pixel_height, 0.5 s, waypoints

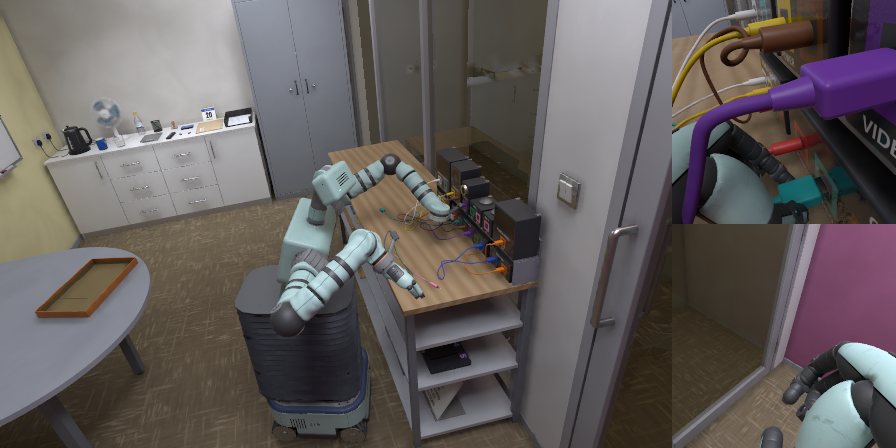R 127 770 928, 49 85 19, 37 0 -93, 13, tips 14 21 90, 14 57 91, 5 37 62. L 393 974 1620, 60 78 16, 25 1 -97, 5, tips 10 -29 103, 13 -54 105, 5 -38 53. Base. Camera 1013, -7 49 87, 99 13 0

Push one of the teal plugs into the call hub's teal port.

R418291242500500500501t499500500i500500500m500500499 L455221038497499499495t510463478i510540473m500500501 B500500500
